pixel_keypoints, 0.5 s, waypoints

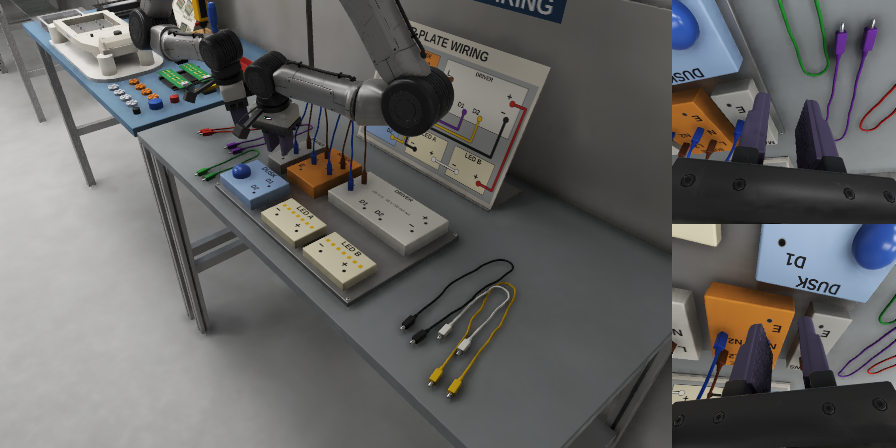R -125 -177 1175, 6 71 70, -89 -28 36, 26. L -230 -256 1279, 15 76 63, -24 -59 77, 26. Base. Camera 714, -1 -79 -62

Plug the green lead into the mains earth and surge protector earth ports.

R425286526429371499415361506 L387253517381320506387331508 B500500500
